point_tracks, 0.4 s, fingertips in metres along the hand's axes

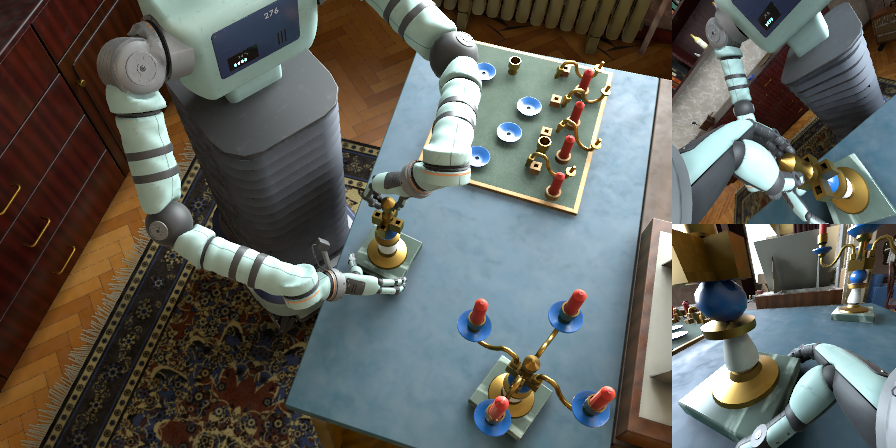R 90 98 1374, 40 -28 87, 88 39 -27, 81, tips 20 -24 96, 19 98 99, 6 98 101. L 97 -38 1214, 6 50 87, 96 20 -18, 21, tips 13 -21 105, 21 -55 105, 5 -56 105. Base. Camera 1258, -6 -50 -87
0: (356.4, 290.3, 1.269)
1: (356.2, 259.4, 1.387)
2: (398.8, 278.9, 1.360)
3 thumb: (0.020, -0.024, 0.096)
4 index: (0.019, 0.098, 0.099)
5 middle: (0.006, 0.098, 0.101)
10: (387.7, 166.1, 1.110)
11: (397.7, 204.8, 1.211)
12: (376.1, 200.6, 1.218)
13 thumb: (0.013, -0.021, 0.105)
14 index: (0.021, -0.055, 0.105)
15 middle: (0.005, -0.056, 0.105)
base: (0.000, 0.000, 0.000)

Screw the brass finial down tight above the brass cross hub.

0: (356.3, 290.4, 1.272)
1: (356.4, 259.9, 1.391)
2: (398.9, 279.1, 1.363)
3 thumb: (0.009, -0.014, 0.099)
4 index: (0.018, 0.075, 0.105)
5 middle: (0.005, 0.082, 0.104)
10: (387.8, 167.1, 1.112)
11: (399.6, 206.1, 1.211)
12: (374.3, 201.2, 1.220)
13 thumb: (0.013, -0.017, 0.105)
14 index: (0.021, -0.060, 0.105)
15 middle: (0.005, -0.061, 0.105)
